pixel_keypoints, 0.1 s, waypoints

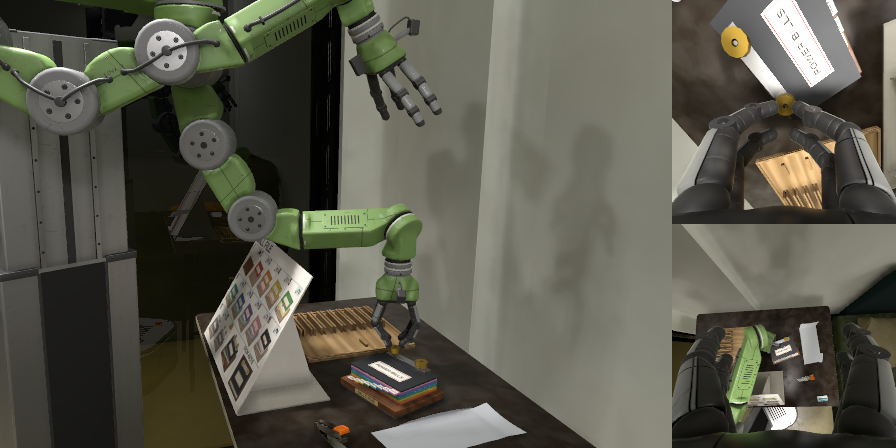R 132 -206 1038, 49 79 37, 31 24 -92, 126, tips 18 -74 147, 18 74 147, -18 74 147, -18 -74 147. L 130 251 1249, -2 98 20, -100 -2 2, 13, tips 19 16 146, 18 -14 146, -18 -15 146, -18 15 146. Base. Camera 578, 2 -98 -20

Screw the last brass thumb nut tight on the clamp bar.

R540243500t500500500i500500500m500500500r500500500 L565595496559672501566675491t500494498i500507498m500509497r500491497 B500499500
